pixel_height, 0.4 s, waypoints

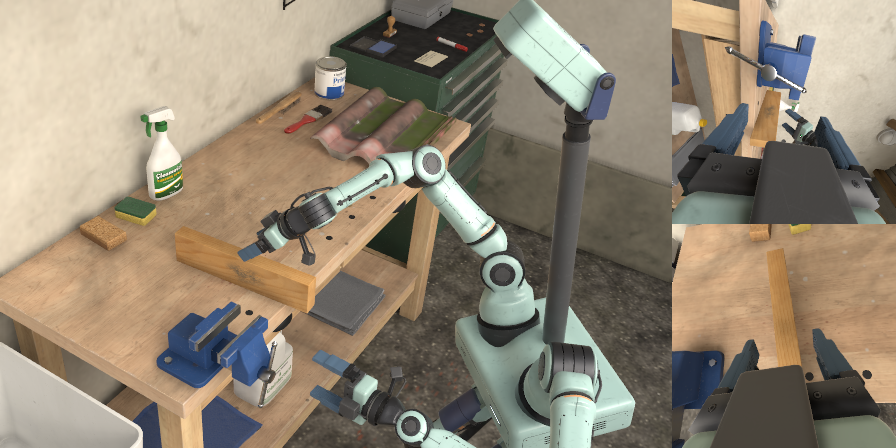R -119 1137 1441, -64 71 31, 44 0 90, 76. L 44 1187 1085, -83 0 56, 0 -100 0, 94. Camera 1268, 4 59 80, 100 -7 0

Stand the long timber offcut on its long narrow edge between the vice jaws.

R248254093500502500485 L318374081
